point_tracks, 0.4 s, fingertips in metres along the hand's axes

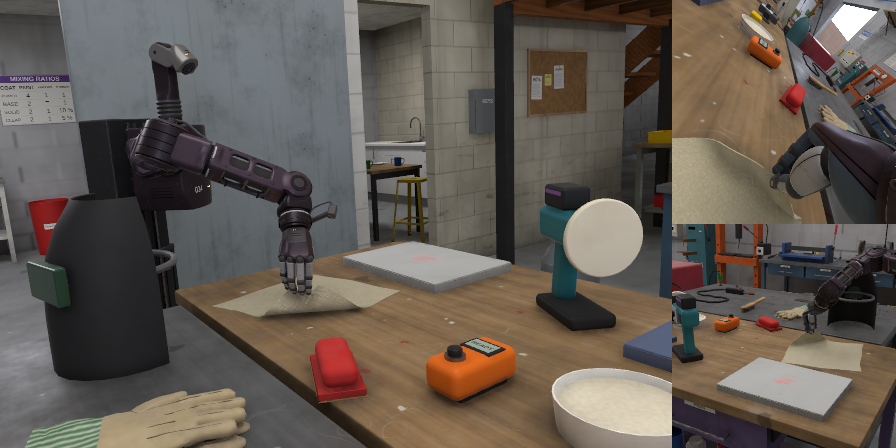R -56 123 1033, 6 98 20, 8 19 -98, 0, tips 11 29 105, 16 41 105, 3 40 105, -11 38 102, -23 40 92. Camera 363, -6 -98 -18
0: (301.2, 226.2, 1.009)
1: (305.5, 286.3, 1.042)
2: (305.8, 289.5, 1.023)
3 thumb: (0.011, 0.029, 0.105)
4 index: (0.016, 0.041, 0.105)
5 middle: (0.003, 0.040, 0.105)
6 ring: (-0.011, 0.038, 0.102)
7 little: (-0.023, 0.040, 0.092)

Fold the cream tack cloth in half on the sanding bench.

0: (299.5, 209.5, 1.087)
1: (302.1, 264.8, 1.126)
2: (304.1, 267.8, 1.107)
3 thumb: (0.014, 0.044, 0.100)
4 index: (0.016, 0.032, 0.101)
5 middle: (0.003, 0.037, 0.103)
6 ring: (-0.010, 0.038, 0.102)
